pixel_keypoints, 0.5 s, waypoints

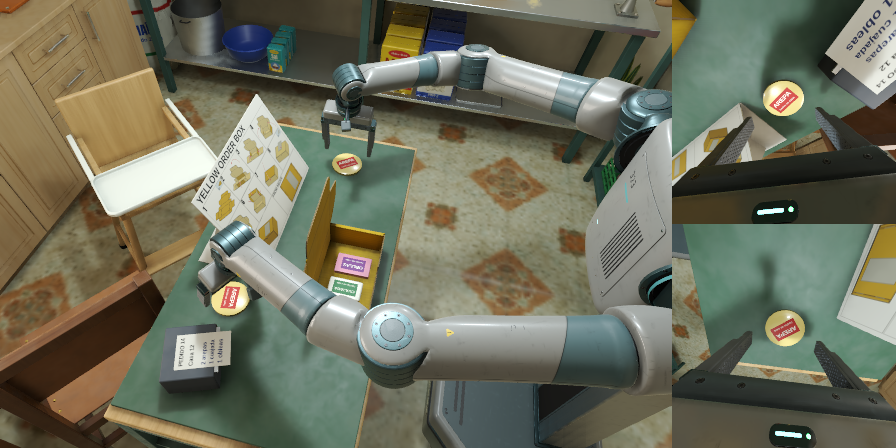R 36 -226 1330, 2 47 88, -97 -21 13, 116. L -252 138 1041, -27 39 88, -69 56 -45, 115. Base. Camera 1004, 2 -61 -79

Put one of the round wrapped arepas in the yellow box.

R511345500 L398586548373632546415582541
